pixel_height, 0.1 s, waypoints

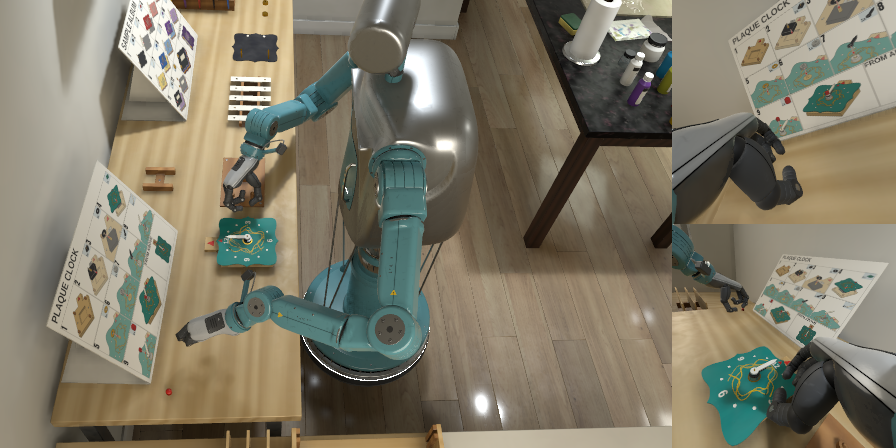R -127 1262 1001, 26 85 -45, -85 -2 -53, 8, tips 18 31 106, 18 64 108, 6 44 74. L -202 1286 647, -25 96 16, 90 16 41, 12, tips 18 -28 107, 18 -66 108, 6 -43 74. Base. Camera 1333, 7 79 61, 100 -8 0

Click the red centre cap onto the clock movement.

R246201075482525493499t500500500i500499499m500500500 L186358049491500486499t502500500i500500500m501500500 B500500500
